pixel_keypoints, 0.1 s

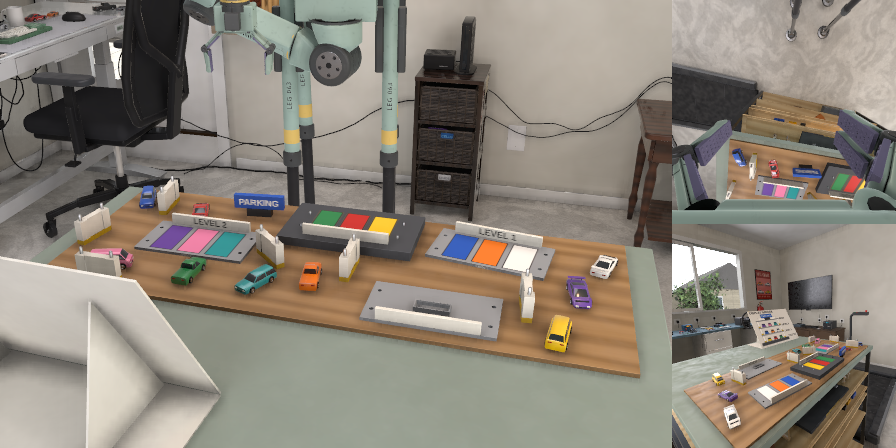R -214 -338 1636, 1 90 44, 100 3 -7, 120. Base. Camera 646, -1 -90 -45

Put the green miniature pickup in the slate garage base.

R400190499372272500434273500 B516510493
